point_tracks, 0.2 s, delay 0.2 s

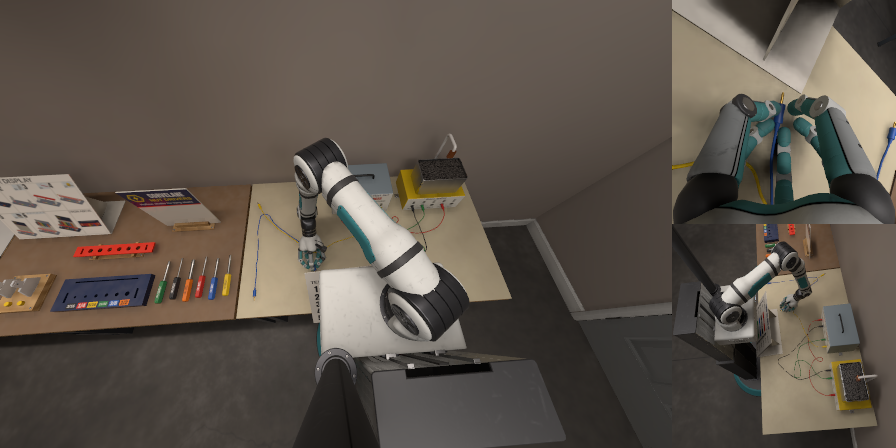R -103 180 994, 5 92 39, -97 -6 25, 25, tips 0 -20 146, 20 -6 147, 12 16 146, -12 17 147, -20 -6 146. Base. Camera 1792, 0 -45 -89
0: (309.2, 239.6, 0.947)
1: (316.6, 264.2, 0.988)
2: (307.0, 263.2, 0.999)
3: (0.000, -0.020, 0.146)
4: (0.020, -0.006, 0.147)
5: (0.012, 0.016, 0.146)
6: (-0.012, 0.017, 0.147)
7: (-0.020, -0.006, 0.146)
base: (0.000, 0.000, 0.000)

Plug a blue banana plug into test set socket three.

0: (309.3, 240.1, 0.949)
1: (316.7, 264.6, 0.990)
2: (307.0, 263.6, 1.002)
5: (0.012, 0.017, 0.147)
6: (-0.013, 0.017, 0.147)
